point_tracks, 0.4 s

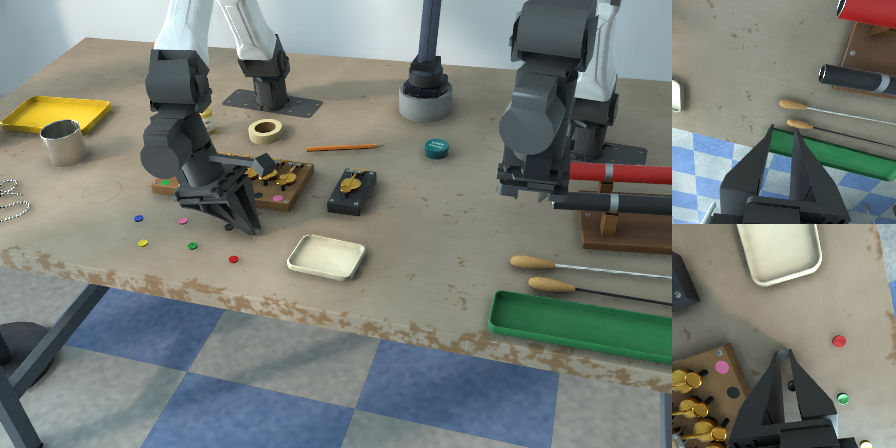R -128 2 1118, 31 82 48, -43 58 -69, 14. L 251 -42 947, 3 78 63, 97 13 -21, 27. Camera 690, -7 -79 -61
0: (221.1, 157.3, 1.060)
1: (257.0, 218.2, 1.130)
2: (245.6, 231.1, 1.106)
10: (541.6, 109.7, 0.871)
11: (546.4, 192.8, 0.942)
12: (509.4, 188.4, 0.951)

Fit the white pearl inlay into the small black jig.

0: (221.9, 157.8, 1.059)
1: (257.6, 219.6, 1.127)
2: (246.7, 231.8, 1.104)
10: (541.6, 109.7, 0.871)
11: (546.4, 192.7, 0.942)
12: (509.4, 188.4, 0.951)
